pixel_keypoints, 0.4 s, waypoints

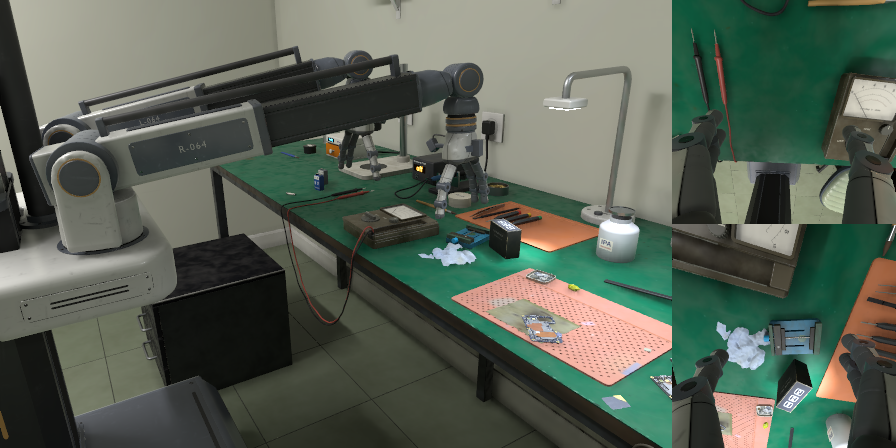R 256 -42 1043, 7 96 28, 73 -24 64, 125, tips 0 -71 145, 12 71 147, -12 71 147. L 59 -137 1250, 4 94 34, 48 28 -83, 126, tips 0 75 145, 12 -74 147, -12 -74 147. Camera 409, -4 -94 -34

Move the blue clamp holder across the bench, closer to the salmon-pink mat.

R624387510601485516646462505t500500500i500500500m500500500 L522343500539425500508408500
